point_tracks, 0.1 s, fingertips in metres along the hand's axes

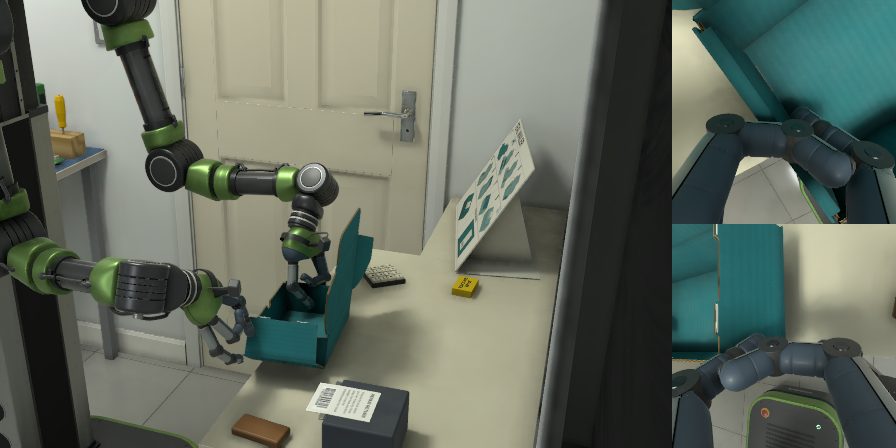R -154 198 1295, 56 67 48, -16 66 -74, 8, tips 0 -21 142, 12 -22 98, -12 31 147. L -43 153 1556, 23 97 12, -79 25 -56, 0, tips 0 14 146, 12 19 87, -12 -10 147. Base. Camera 1563, 1 -92 -39
0: (199.2, 294.9, 1.238)
1: (246.8, 332.6, 1.306)
2: (242.7, 345.4, 1.285)
3 thumb: (0.000, -0.021, 0.142)
4 index: (0.012, -0.022, 0.098)
5 middle: (-0.012, 0.031, 0.147)
10: (300.4, 241.3, 1.542)
11: (310.1, 299.0, 1.551)
12: (317.9, 296.0, 1.562)
13 thumb: (0.000, 0.014, 0.146)
14 index: (0.012, 0.019, 0.087)
15 middle: (-0.012, -0.010, 0.147)
base: (0.000, 0.000, 0.000)

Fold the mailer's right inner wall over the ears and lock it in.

0: (223.3, 289.1, 1.265)
1: (264.1, 322.4, 1.346)
2: (263.0, 336.3, 1.322)
3 thumb: (0.000, -0.024, 0.144)
10: (300.5, 247.6, 1.546)
11: (309.6, 305.2, 1.556)
12: (317.4, 302.2, 1.567)
14 index: (0.012, 0.014, 0.100)
15 middle: (-0.012, -0.005, 0.145)
